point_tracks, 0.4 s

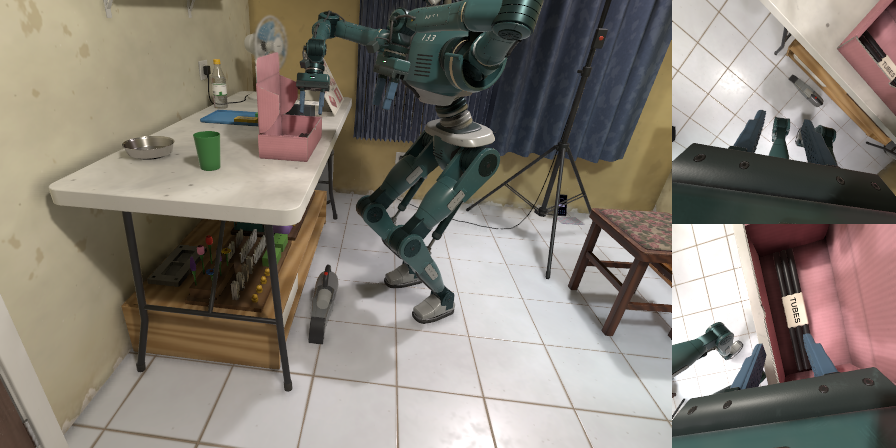R -87 -397 1379, -9 99 9, -99 -10 9, 53. L 129 -344 1121, -23 89 39, -37 -45 81, 50. Base. Camera 1153, 4 -88 -47
0: (313.0, 74.2, 1.369)
1: (320.5, 110.2, 1.376)
2: (299.8, 108.7, 1.383)
10: (392.8, 57.3, 1.074)
11: (374.9, 99.4, 1.149)
12: (386.5, 104.4, 1.092)
base: (0.000, 0.000, 0.000)

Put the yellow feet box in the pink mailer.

0: (319.7, 71.2, 1.453)
1: (326.8, 105.1, 1.461)
2: (307.3, 103.8, 1.468)
10: (392.8, 57.3, 1.074)
11: (374.9, 99.4, 1.149)
12: (386.5, 104.5, 1.092)
